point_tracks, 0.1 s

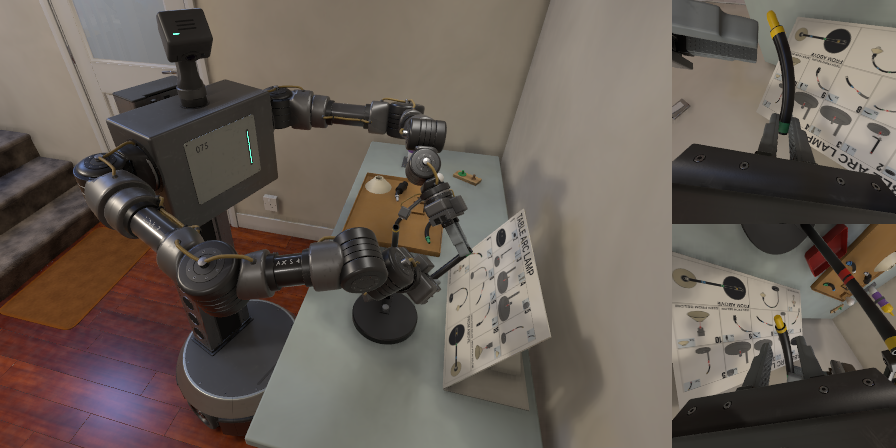R 201 114 828, 55 13 82, -54 -69 48, 34. L 284 57 841, 41 90 -15, 53 -10 84, 15. Base. Camera 863, 0 -79 -62
0: (404.9, 273.9, 0.730)
1: (435.2, 284.6, 0.816)
2: (419.1, 266.0, 0.841)
10: (438.8, 200.6, 0.859)
11: (465.2, 247.5, 0.855)
12: (461.2, 250.0, 0.826)
base: (0.000, 0.000, 0.000)

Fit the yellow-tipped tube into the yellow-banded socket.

0: (404.2, 274.1, 0.730)
1: (434.7, 284.7, 0.815)
2: (418.6, 266.0, 0.841)
10: (428.7, 199.6, 0.832)
11: (460.7, 245.3, 0.822)
12: (456.6, 248.4, 0.808)
